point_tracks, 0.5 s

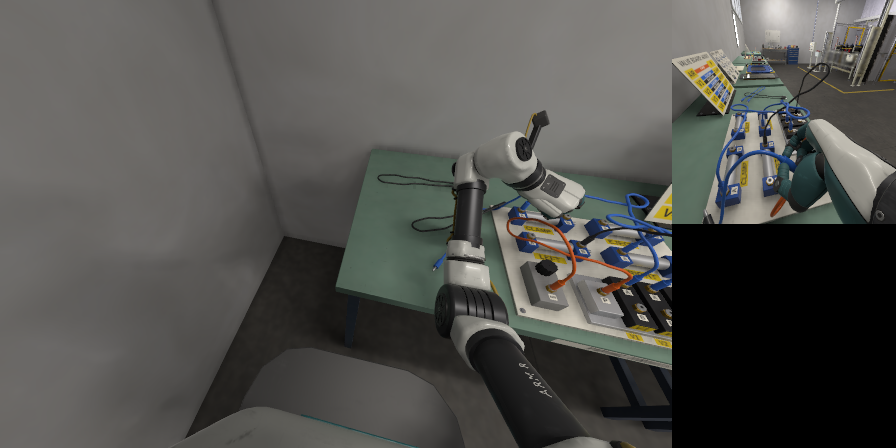R 500 -49 537, 51 25 82, 70 43 -57, 1, tips 17 35 105, 19 57 107, 7 45 62, -10 43 56, -22 42 51. Base. Head 12 48. Camera 575, -1 -64 -77
0: (563.9, 181.7, 0.439)
1: (542.5, 200.3, 0.543)
2: (553.4, 203.7, 0.531)
3: (0.017, 0.035, 0.105)
4: (0.019, 0.057, 0.107)
5: (0.007, 0.045, 0.062)
6: (-0.010, 0.043, 0.056)
7: (-0.022, 0.042, 0.051)
base: (0.000, 0.000, 0.000)
head: (0.212, 0.834)

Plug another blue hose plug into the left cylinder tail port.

0: (546.1, 213.8, 0.498)
1: (549.5, 210.3, 0.582)
2: (557.9, 215.3, 0.571)
3: (0.021, 0.056, 0.093)
4: (0.024, 0.036, 0.093)
6: (-0.011, 0.043, 0.056)
head: (0.210, 0.833)
